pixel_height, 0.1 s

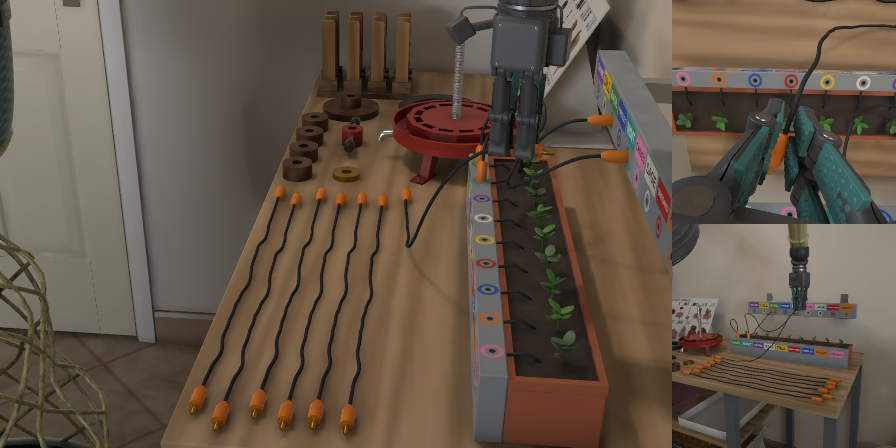R 204 386 990, -1 100 -1, 37 1 93, 13. Base. Camera 642, 0 45 89, 100 0 0

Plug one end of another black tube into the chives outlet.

R554151239501477500487 B500500500
